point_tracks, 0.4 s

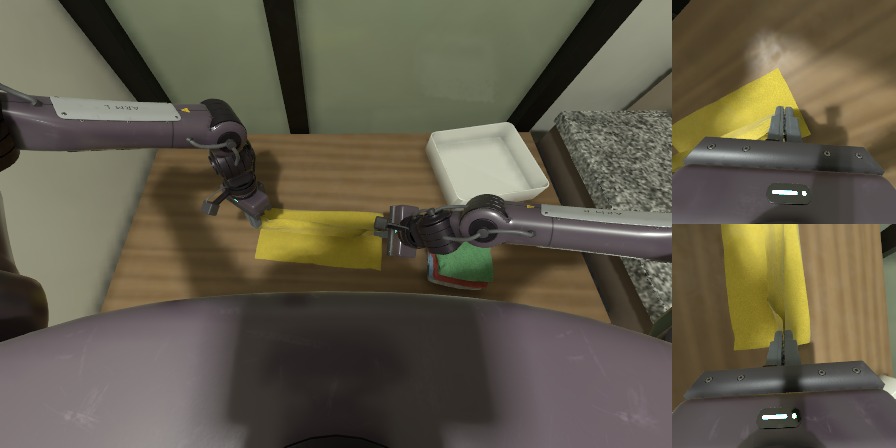R 110 19 682, -38 2 93, 9 -99 6, 2. L -208 -5 698, -1 59 81, -80 -49 35, 1. Base. Head 0 64. Camera 721, 0 -43 -90
0: (408.5, 230.6, 0.571)
1: (378.2, 234.7, 0.681)
2: (378.9, 226.1, 0.682)
10: (242.2, 189.0, 0.601)
11: (251.6, 219.1, 0.702)
12: (257.4, 223.2, 0.694)
base: (0.000, 0.000, 0.000)
head: (0.002, 1.118)

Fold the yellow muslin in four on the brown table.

0: (404.6, 245.0, 0.576)
1: (377.3, 245.4, 0.689)
2: (377.9, 237.1, 0.689)
10: (243.2, 199.0, 0.611)
11: (252.2, 228.8, 0.709)
12: (257.5, 232.6, 0.702)
